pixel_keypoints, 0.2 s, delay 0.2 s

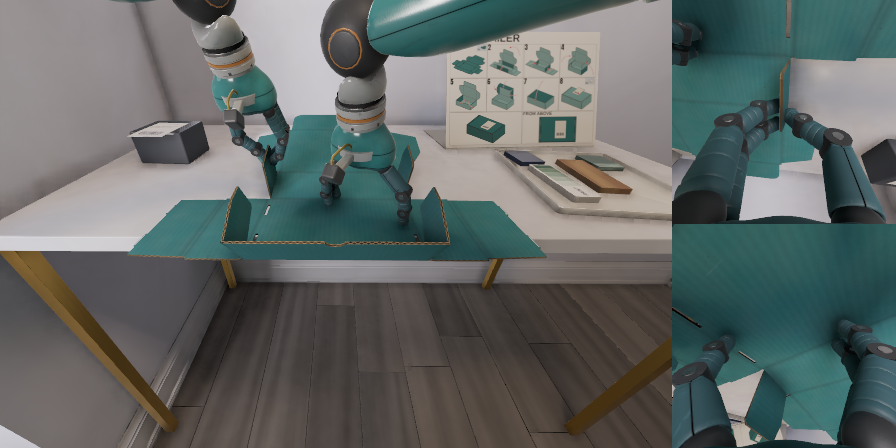R 49 -31 438, 12 65 75, -86 -30 41, 111, tips 0 -64 146, 12 65 146, -12 63 147. L -121 -126 477, 10 57 82, -99 4 10, 0, tips 0 7 146, 12 -8 147, -12 -7 147. Base. Head 0 34. Camera 241, 0 -83 -56

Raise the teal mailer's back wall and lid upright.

R525391525564498523499469513t500503501i500501500m500500500 L391325351421408414432407413t500483491i500512494m500516492 B500500500 E500500
